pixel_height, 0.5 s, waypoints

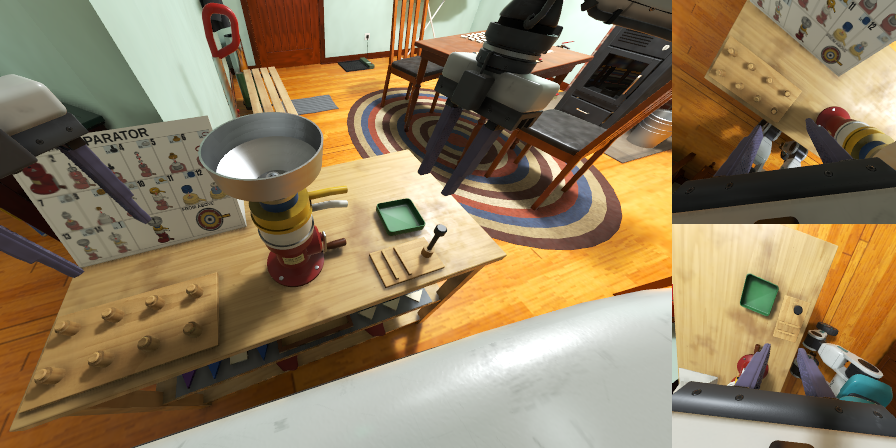R 179 258 309, -13 99 -6, 46 1 -89, 50. L -300 239 166, 0 100 0, 44 0 90, 80. Base. Head -15 52. Camera 520, 0 78 62, 100 0 0

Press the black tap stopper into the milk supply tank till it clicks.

R446218144507503485500 L104237281
